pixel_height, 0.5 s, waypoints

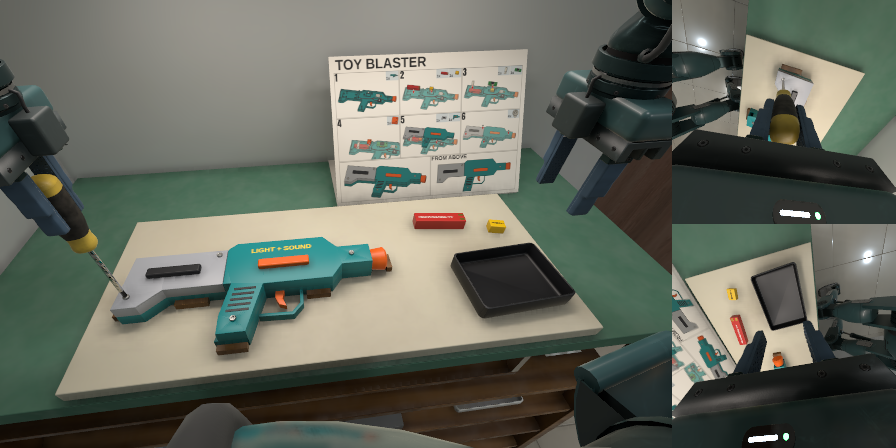R 277 237 316, 1 100 0, 12 0 -99, 52. L -308 237 272, 1 100 -1, -17 1 99, 29. Base. Head -19 43. Camera 459, 0 68 73, 100 0 0

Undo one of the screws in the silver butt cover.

R562187222 L058210226500522500471 B500500500
